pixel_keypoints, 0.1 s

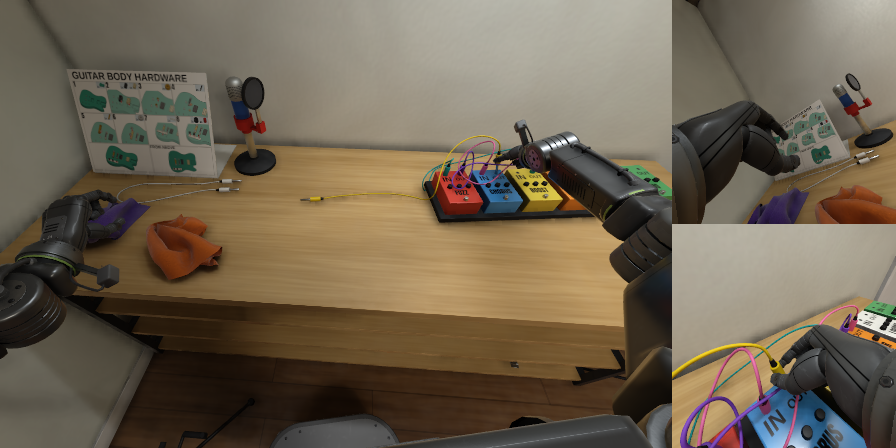R 461 -184 743, -36 7 93, 85 -39 36, 3, tips 13 28 104, 13 49 105, 6 37 53, -9 36 47, -18 35 43. L -394 -23 471, -3 -18 98, 22 96 18, 15, tips 13 -20 105, 13 -59 105, 6 -37 62, -8 -34 55, -18 -33 50. Base. Head -6 49. Camera 556, 0 -65 -76

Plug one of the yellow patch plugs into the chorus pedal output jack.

R712382494662405497665402493t501512496i502488495m500500501r500499500l500500500 L209496500t500500500i500499500m500500500r500500500l500500500 B500500500 E499500
